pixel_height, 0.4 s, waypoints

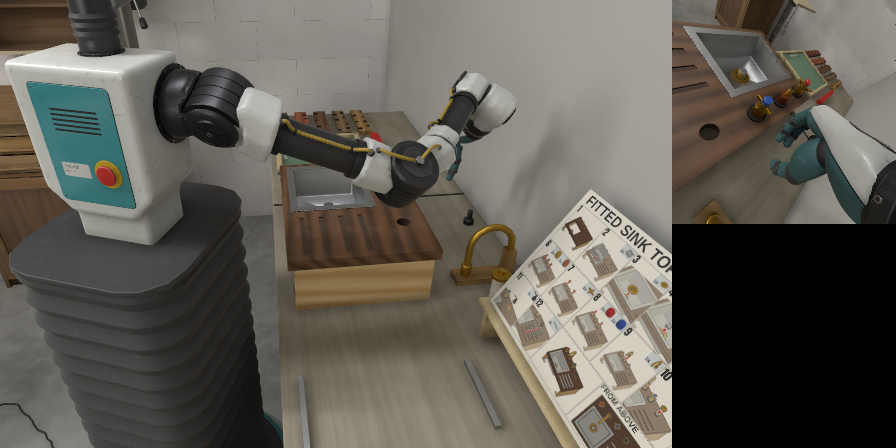R 272 521 1065, 0 100 0, -55 0 84, 25, tips 15 27 125, 23 67 125, 7 67 125, -10 40 66, -22 39 59. Base. Camera 786, 0 54 84, 100 -1 0

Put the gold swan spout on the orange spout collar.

R443171266500500501499t500501499i500500500m500500500r500500499l501499499 B444468515
